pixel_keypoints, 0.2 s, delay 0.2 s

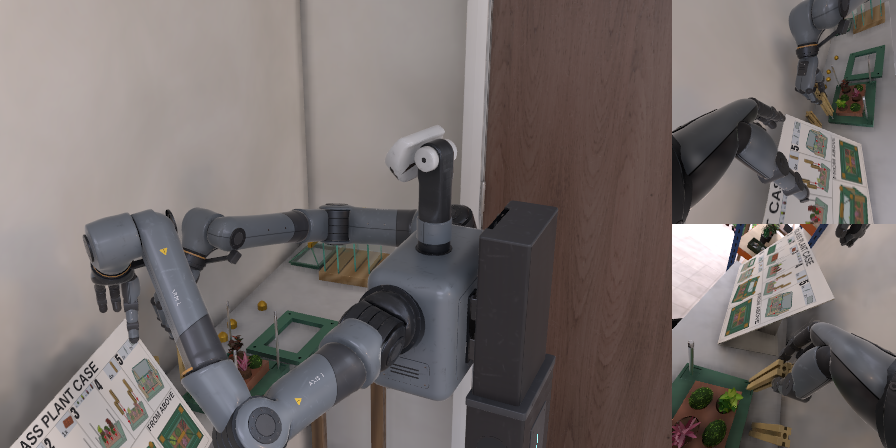R -315 221 1646, 4 91 41, -62 34 -71, 8, tips 17 29 123, 25 62 124, 6 45 63, -14 43 56. L -356 163 1385, 2 92 40, 37 36 -85, 96, tips 17 13 122, 29 -106 123, 6 -107 125, -18 -107 121. Camera 1015, -3 -92 -39

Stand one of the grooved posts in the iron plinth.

R341610510351683508344690511t503514497i499486495m500500500r500500500 L284546500
